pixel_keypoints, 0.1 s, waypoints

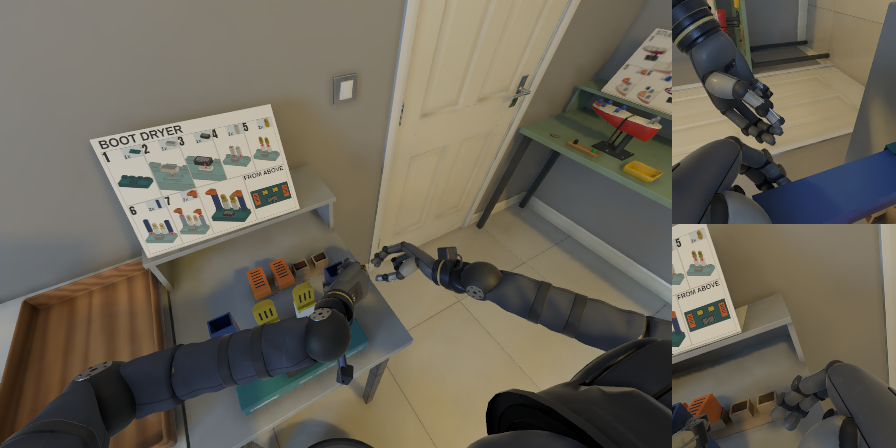R 104 108 668, -81 43 39, -5 -72 69, 28, tips 15 25 125, 24 68 126, 6 68 125, -10 40 66, -22 39 60. L 3 124 626, -40 -11 91, -89 30 -36, 38, tips 18 -22 126, 20 -75 125, 3 -75 125, -10 -40 66, -22 -39 60. Base. Camera 750, 0 -69 -73

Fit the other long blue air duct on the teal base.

R589536500544580496541552504t500500500i499500500m499500500r500500500l501500499 L527611509492589512509578504t500481496i500512498m500507498r500500500l500500500 B500500501
